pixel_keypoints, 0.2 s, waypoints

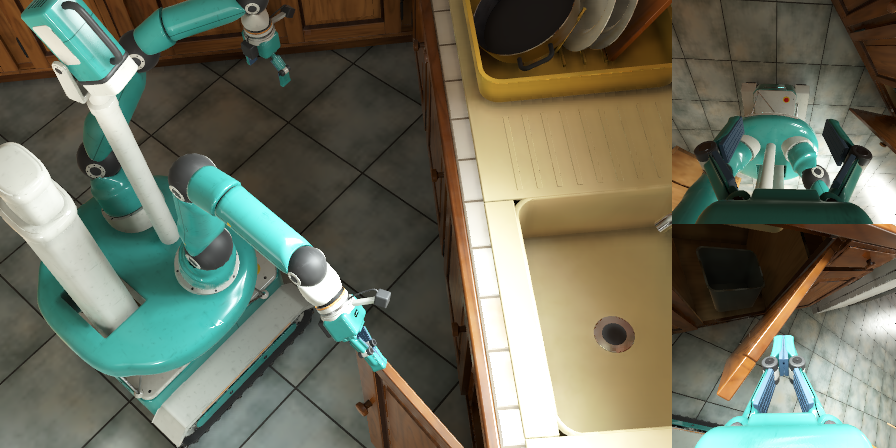R 77 256 1547, 55 78 30, -26 50 -82, 0. L -156 -353 1936, 9 52 85, 74 54 -40, 96. Camera 2274, -9 -52 -85

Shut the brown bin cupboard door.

R500668498536729503534744500 L424218500
